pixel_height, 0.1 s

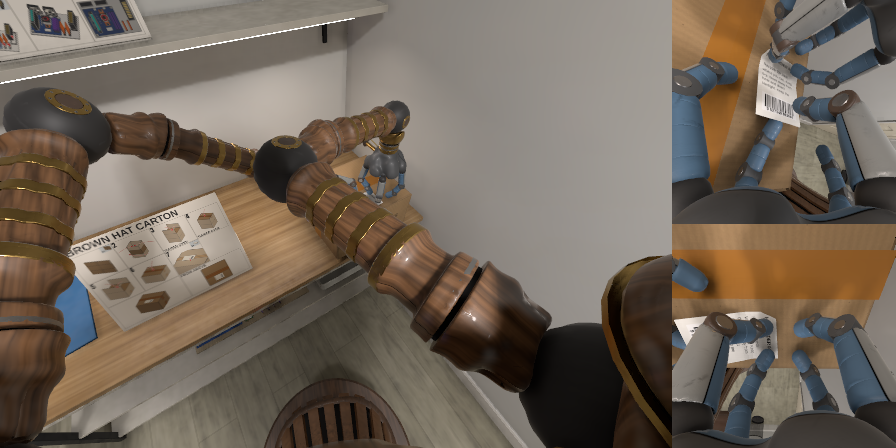R 156 654 666, -1 100 -1, 98 1 -21, 44, tips 0 -33 179, 30 0 179, -1 31 179, -31 -1 179. L 52 643 600, 80 60 10, 57 -80 21, 23, tips 0 29 179, 84 0 179, 3 -14 179, -85 0 179. Base. Camera 848, 0 78 62, 100 0 0

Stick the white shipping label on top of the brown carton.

R379192187501500499501t500499500i500500500m501501500r498502501 L339204218502500497504i500500500m494495500r500500500 B500500501
